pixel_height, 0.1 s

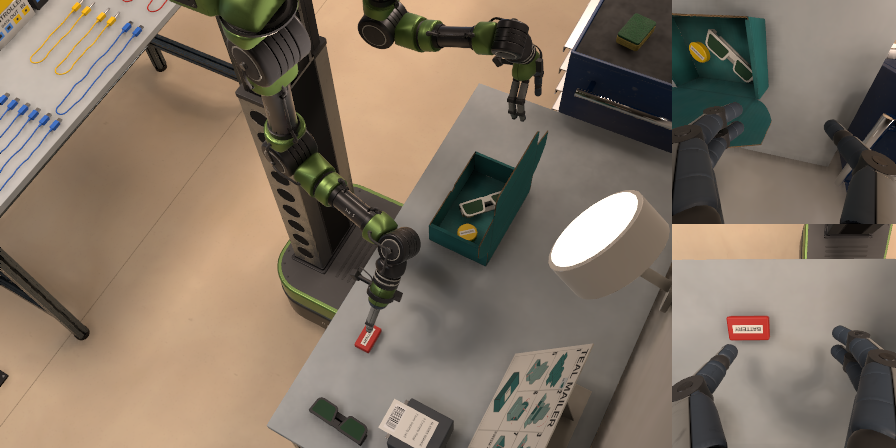R -103 1738 752, -13 99 8, 44 -2 90, 105, tips 0 -61 145, 12 60 147, -12 60 147. L 294 1602 1227, 9 95 -30, 57 20 80, 90, tips 0 54 146, 12 -53 146, -12 -53 147. Base. Camera 1832, -10 86 49, 99 12 0

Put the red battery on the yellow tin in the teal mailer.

R368323079499510503499t500500500i500500500m500500500 L527102230500500500501t500500500i500500500m500499500 B500500500
